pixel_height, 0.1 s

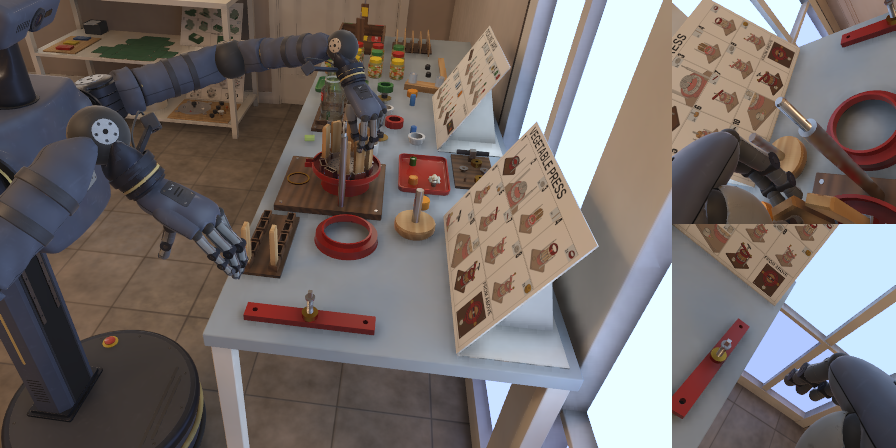R -181 486 575, 0 100 0, 99 0 -13, 96, tips 15 -12 123, 21 106 124, 4 106 125, -13 107 122, -28 104 102. L 77 532 1048, 4 100 -2, -53 4 85, 9, tips 15 -34 124, 24 -57 126, 6 -58 125, -10 -43 56, -22 -42 51. Base. Camera 689, 2 59 81, 100 -4 0

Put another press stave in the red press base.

R201256203 L360139169500500500506t500502500i500496500m500496500r500501500l500500500 B500500500
